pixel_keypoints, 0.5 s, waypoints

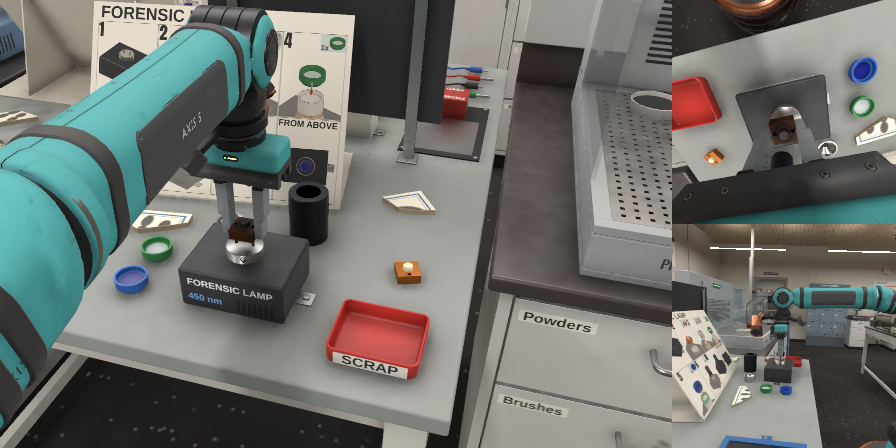R -113 1 789, -2 82 57, -96 -16 21, 31. Camera 561, 2 -82 -57

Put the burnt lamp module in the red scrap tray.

R522439410535577419501567419
